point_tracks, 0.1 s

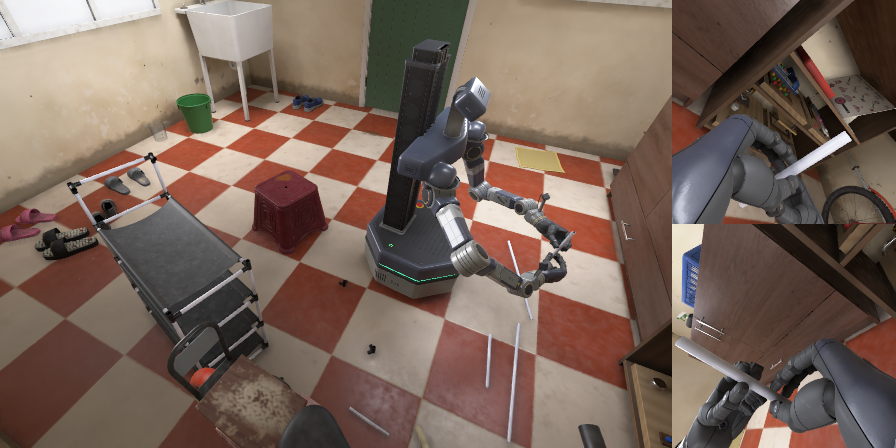R 853 128 1300, 42 -64 65, 90 37 -21, 7, tips 14 33 125, 24 55 126, 6 55 125, -10 43 56, -22 42 51. L 863 86 1278, -33 66 -68, -94 -31 16, 7, tips 15 -34 124, 24 -56 125, 7 -56 125, -10 -43 56, -22 -41 51. Base. Camera 1392, 1 -74 -67
0: (553.8, 278.7, 1.222)
1: (549.8, 254.4, 1.303)
2: (557.0, 257.1, 1.297)
3: (0.014, 0.033, 0.125)
4: (0.024, 0.055, 0.126)
5: (0.006, 0.055, 0.125)
6: (-0.010, 0.043, 0.056)
7: (-0.022, 0.042, 0.051)
10: (556.0, 224.8, 1.359)
11: (556.0, 244.3, 1.280)
12: (563.4, 246.6, 1.276)
13: (0.015, -0.034, 0.124)
14: (0.024, -0.056, 0.125)
15: (0.007, -0.056, 0.125)
16: (-0.010, -0.043, 0.056)
17: (-0.022, -0.041, 0.051)
base: (0.000, 0.000, 0.000)

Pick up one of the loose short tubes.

0: (553.8, 278.7, 1.222)
1: (550.8, 254.8, 1.302)
2: (556.1, 256.8, 1.298)
3: (0.015, 0.033, 0.125)
4: (0.024, 0.054, 0.126)
5: (0.006, 0.054, 0.125)
6: (-0.011, 0.042, 0.056)
7: (-0.021, 0.041, 0.052)
10: (556.0, 224.8, 1.359)
11: (557.0, 244.6, 1.279)
12: (562.4, 246.3, 1.276)
13: (0.017, -0.053, 0.117)
14: (0.022, -0.045, 0.121)
15: (0.006, -0.048, 0.121)
17: (-0.021, -0.041, 0.051)
base: (0.000, 0.000, 0.001)
